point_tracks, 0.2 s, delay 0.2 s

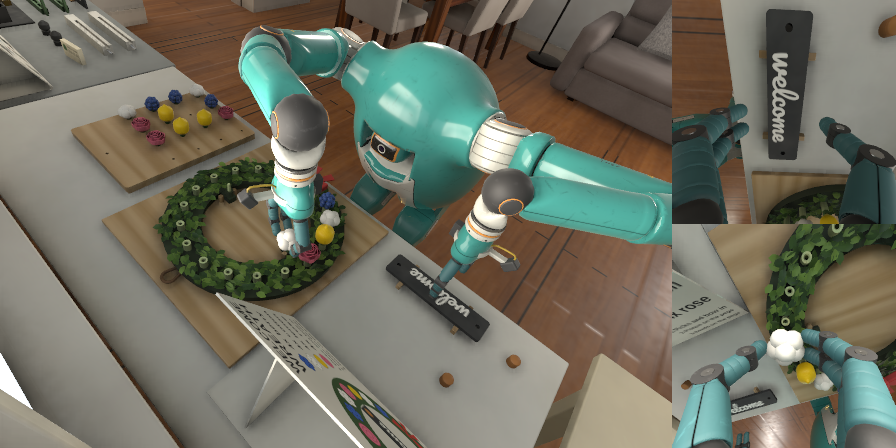R -83 25 643, -16 66 74, -46 -71 53, 37, tips 0 -27 145, 12 26 146, -12 28 146. L 223 105 729, -16 65 74, -67 48 -56, 80, tips 0 49 146, 12 -48 147, -12 -48 147. Base. Camera 1413, 16 -66 -74
0: (292.8, 187.2, 0.554)
1: (294.4, 249.5, 0.628)
2: (281.5, 225.6, 0.658)
3: (0.000, -0.027, 0.145)
4: (0.012, 0.026, 0.146)
5: (-0.012, 0.028, 0.146)
10: (473.4, 238.3, 0.641)
11: (434.1, 290.7, 0.701)
12: (459.3, 262.5, 0.758)
13: (0.000, 0.049, 0.146)
14: (0.012, -0.048, 0.147)
15: (-0.012, -0.048, 0.147)
base: (0.000, 0.000, 0.000)

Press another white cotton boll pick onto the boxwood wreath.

0: (292.0, 193.8, 0.565)
1: (291.9, 251.1, 0.642)
2: (282.6, 233.6, 0.665)
3: (0.000, -0.019, 0.143)
4: (0.012, 0.021, 0.145)
5: (-0.012, 0.021, 0.145)
10: (473.5, 238.2, 0.640)
11: (434.1, 290.6, 0.701)
12: (459.3, 262.3, 0.757)
